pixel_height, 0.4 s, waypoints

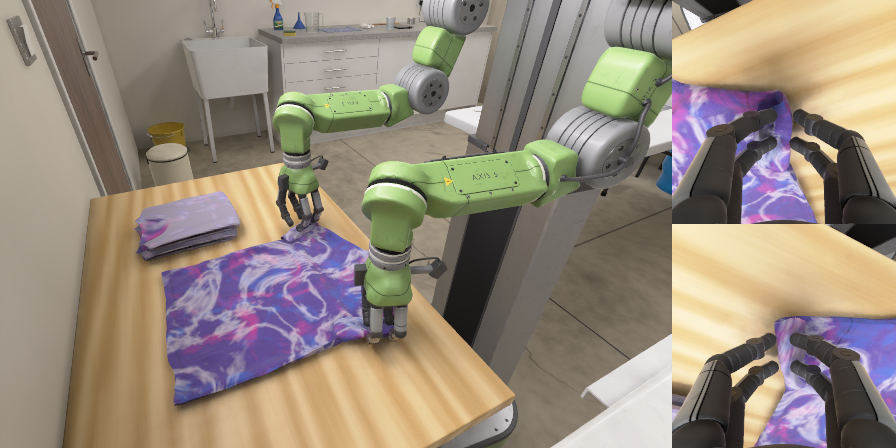R -80 490 729, 0 100 0, 75 0 -66, 14, tips 19 -16 146, 18 14 146, -18 15 146, -18 -15 146. L 80 490 410, 0 100 0, 9 0 -100, 16, tips 18 17 146, 18 -15 146, -18 -16 146, -18 15 146. Base. Camera 518, 1 57 82, 100 -1 0

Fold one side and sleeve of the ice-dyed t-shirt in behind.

R298217033503500503519t500489500i500513501m500513501r500488501 L380326033495500500518t500510500i500488501m500488500r500512500 B501500500
